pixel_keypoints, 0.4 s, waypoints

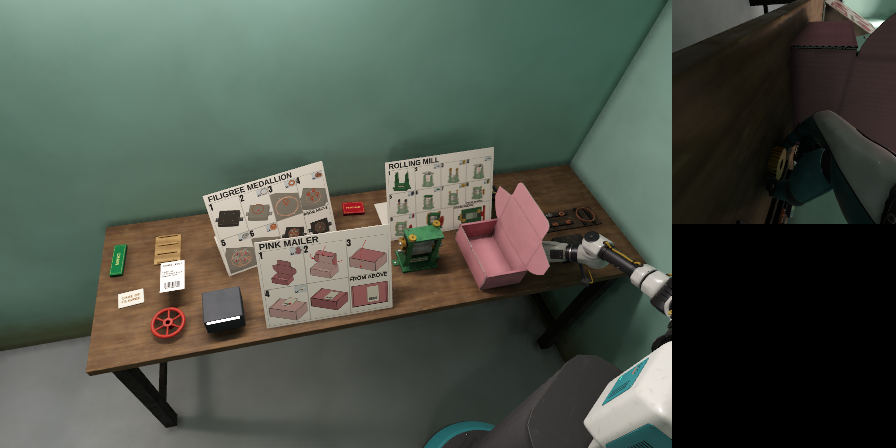R 728 99 1636, -18 -17 97, -98 14 -16, 24, tips 15 19 125, 15 72 126, 7 43 75, -10 40 66, -21 39 60. Base. Camera 1319, 3 -63 -77

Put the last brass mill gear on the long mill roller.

R716546492699533492692534493t501516497i502484496m500500495r500500495l500500497 B500500500
